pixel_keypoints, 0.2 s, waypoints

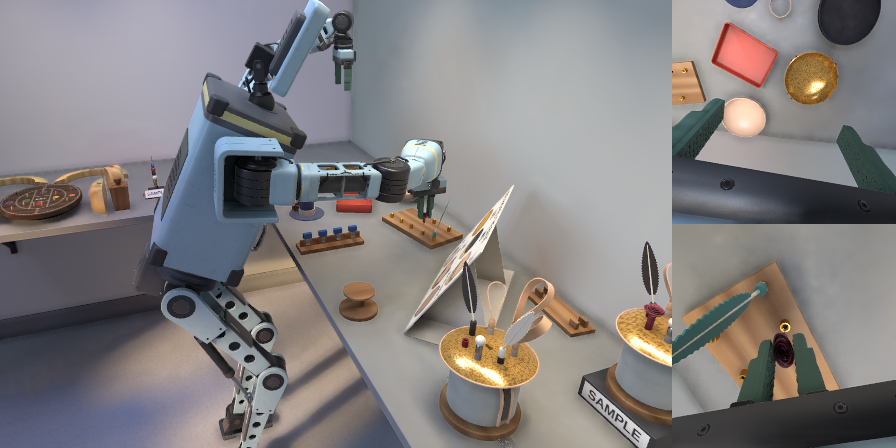R 282 -32 1627, 0 90 43, -95 14 -29, 19. L 23 -503 1837, -1 90 44, -26 -42 87, 110. Base. Camera 774, 1 -90 -44

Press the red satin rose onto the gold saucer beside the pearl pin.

R591419486592472485584474487 L506238500501285500510295500
